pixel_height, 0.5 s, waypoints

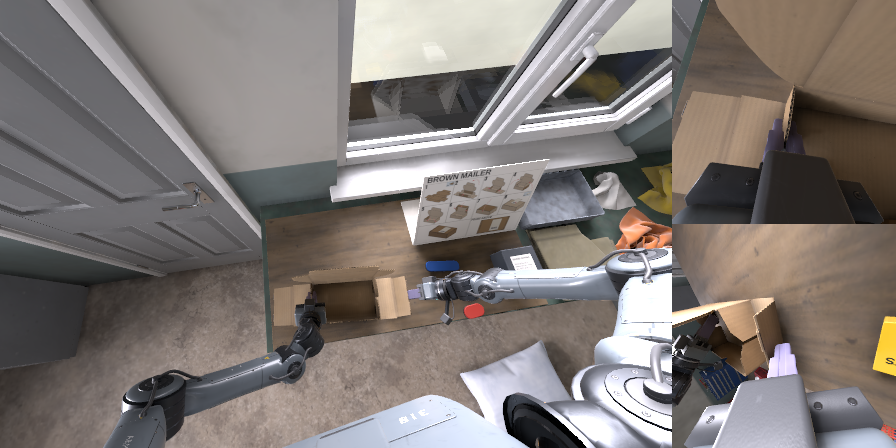R 246 908 87, -66 75 -5, 75 66 6, 0. L -84 931 85, -4 78 63, 100 0 7, 7. Base. Head -17 69. Camera 964, 0 93 36, 100 0 0

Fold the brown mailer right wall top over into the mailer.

R401295083500500501501 L311297025500501500494 B500500500
